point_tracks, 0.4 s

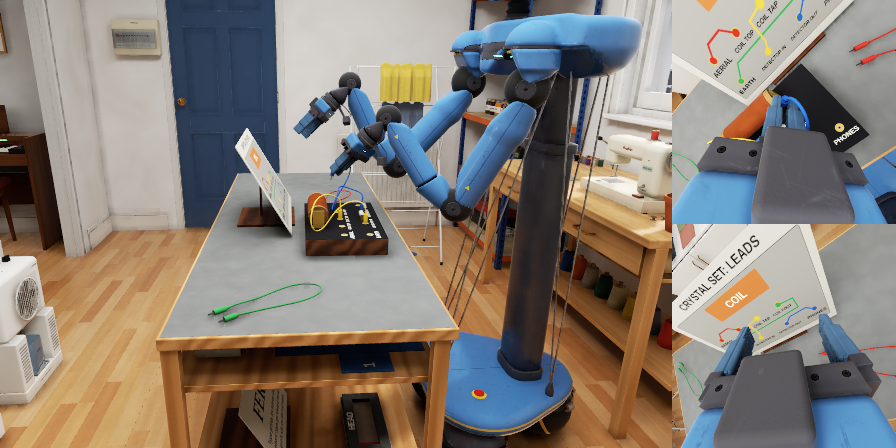R -114 -313 1688, -72 68 15, 17 -3 98, 94. L 2 -168 1539, -68 62 39, 62 20 75, 10. Base. Camera 493, 1 -95 -31
0: (326.7, 104.9, 1.670)
1: (297.2, 127.8, 1.632)
2: (305.2, 132.8, 1.744)
10: (362.8, 141.6, 1.492)
11: (338.6, 169.7, 1.551)
12: (332.5, 166.9, 1.528)
base: (0.000, 0.000, 0.000)

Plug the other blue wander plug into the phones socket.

0: (326.7, 104.9, 1.670)
1: (297.2, 127.8, 1.632)
2: (305.3, 132.8, 1.744)
10: (384.4, 150.1, 1.525)
11: (361.4, 174.9, 1.598)
12: (358.4, 175.9, 1.582)
